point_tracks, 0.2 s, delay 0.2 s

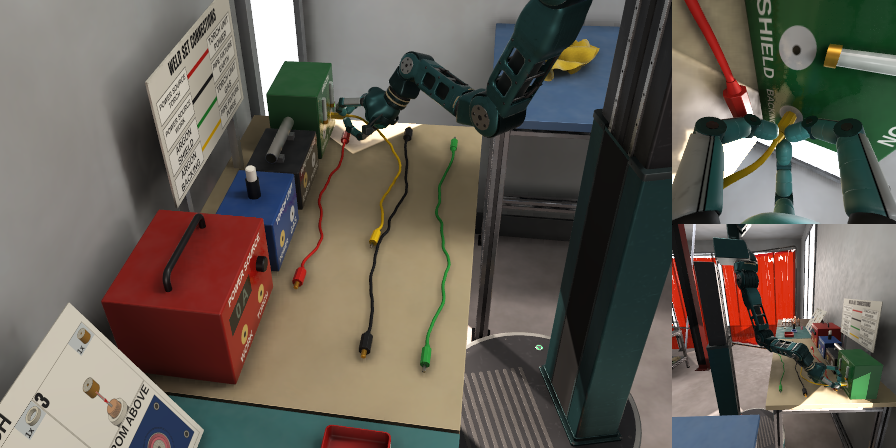R 15 -269 1762, -78 6 62, -19 -97 -14, 10, tips 0 -16 134, 9 5 135, -12 7 135. Base. Camera 943, -5 -78 -62
0: (381.3, 106.0, 1.688)
1: (342.3, 119.9, 1.764)
2: (340.0, 107.8, 1.760)
3: (0.000, -0.016, 0.134)
4: (0.009, 0.005, 0.135)
5: (-0.012, 0.007, 0.135)
base: (0.000, 0.000, 0.000)

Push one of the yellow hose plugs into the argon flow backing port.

0: (384.7, 104.8, 1.686)
1: (345.6, 119.1, 1.762)
2: (343.1, 106.0, 1.758)
3: (0.000, -0.018, 0.134)
4: (0.011, 0.006, 0.134)
5: (-0.013, 0.008, 0.134)
base: (0.001, 0.000, 0.002)
